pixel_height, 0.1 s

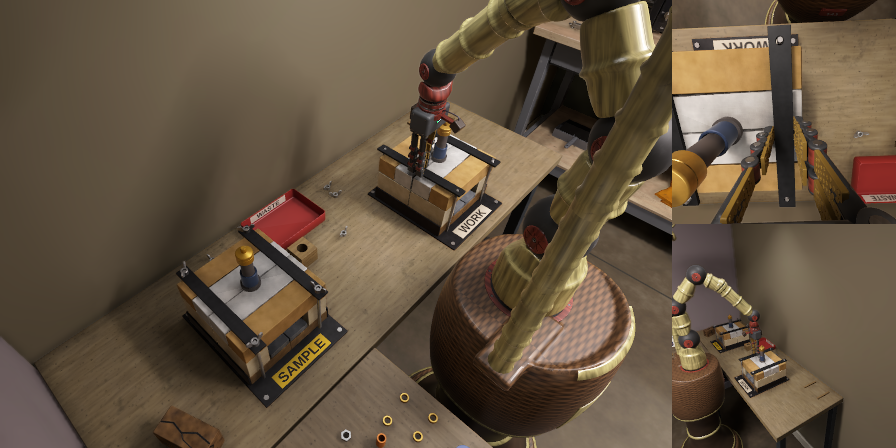R 227 800 939, 0 100 1, -69 0 -72, 27. Base. Camera 981, 0 74 67, 100 0 0

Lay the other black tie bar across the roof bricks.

R420165175500500500488 B500500500
